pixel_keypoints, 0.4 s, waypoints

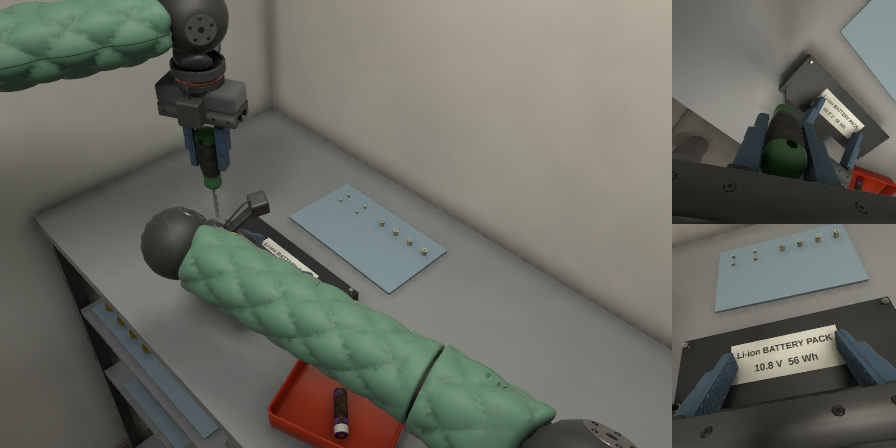R -86 53 898, 51 14 85, 71 49 -51, 100. L -181 -95 853, -4 75 66, 96 20 -18, 32. Base. Camera 698, 4 -74 -67

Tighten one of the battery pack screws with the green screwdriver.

R392542505419525505470586505 L366295505378412503375401508 B500500500
